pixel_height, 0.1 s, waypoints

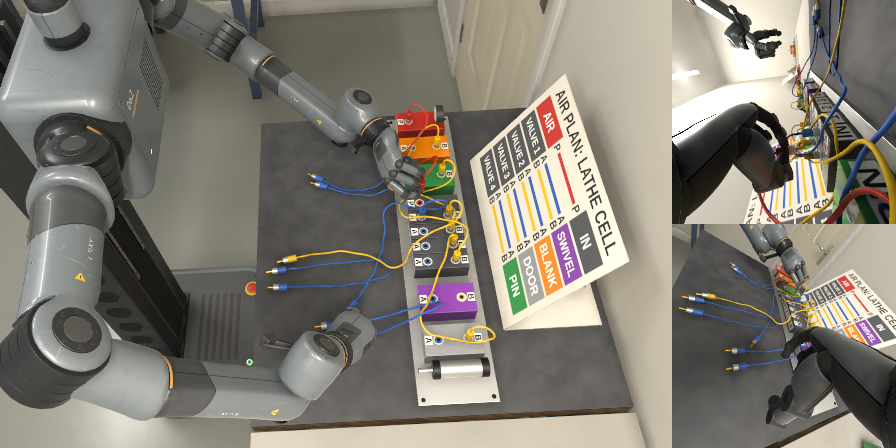R -28 1018 389, 0 100 -1, 54 1 84, 39, tips 17 9 116, 27 84 117, 6 44 75, -13 40 67. L 134 1029 742, 85 43 -32, 18 32 93, 1, tips 17 -34 108, 25 -57 109, 6 -46 62, -14 -43 55. Base. Camera 1137, -4 84 54, 100 5 0

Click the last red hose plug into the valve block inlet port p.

R346347120500500500501t500499500i500500500m500500500r500500500 L423186104500500500499t503489494i499510494m500500500r500500501 B500500501
